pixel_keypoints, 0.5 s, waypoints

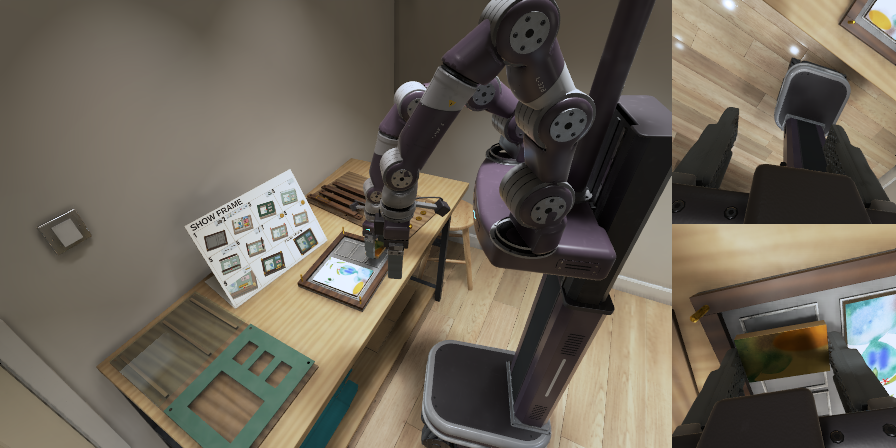R 136 76 1214, 9 80 60, -53 55 -65, 74. L 132 78 794, 8 80 60, 18 -60 78, 78. Base. Camera 870, -9 -80 -60

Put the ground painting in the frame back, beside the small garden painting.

R538494505544525502534548507 L560485500 B500500500
